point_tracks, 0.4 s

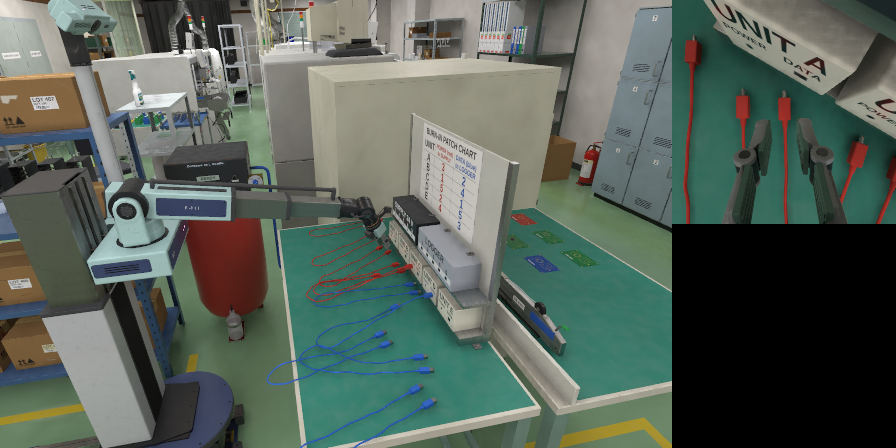R 199 81 1638, 40 61 68, 69 29 -66, 24. Base. Camera 861, -4 -90 -44
0: (373.0, 224.9, 1.556)
1: (378.5, 240.6, 1.653)
2: (386.6, 244.1, 1.624)
base: (0.000, 0.000, 0.000)

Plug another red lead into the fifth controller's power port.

0: (376.6, 232.1, 1.588)
1: (381.9, 247.1, 1.685)
2: (389.9, 250.6, 1.655)
